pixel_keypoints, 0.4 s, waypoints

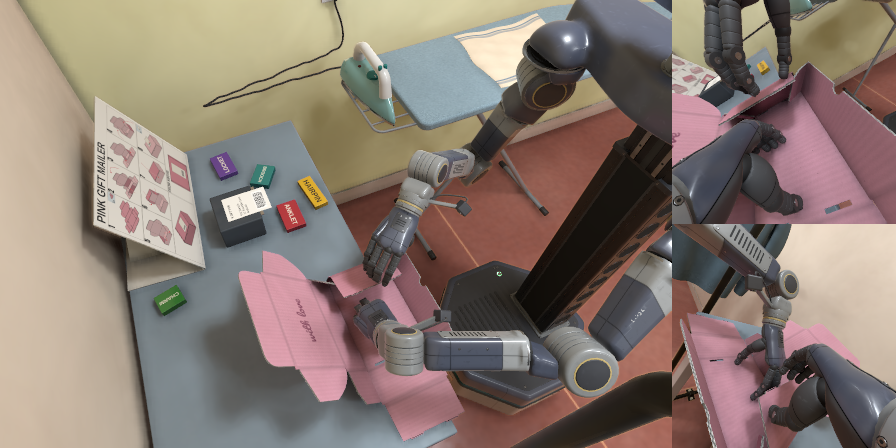R 114 104 951, -20 80 57, -45 44 -78, 47, tips 13 17 124, 21 78 125, 4 78 125, -12 79 122, -27 81 109. L 106 233 981, 14 51 85, 46 72 -52, 78, tips 11 -1 124, 21 -94 126, 3 -93 124, -12 -95 122, -27 -94 107. Base. Camera 954, -3 -58 -81

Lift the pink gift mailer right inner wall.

R559481512549535513538559508t505498500i500500500m501501500r500500500 L544629512560686508536628512t504501500i500500500m501500501r500500500l500499500
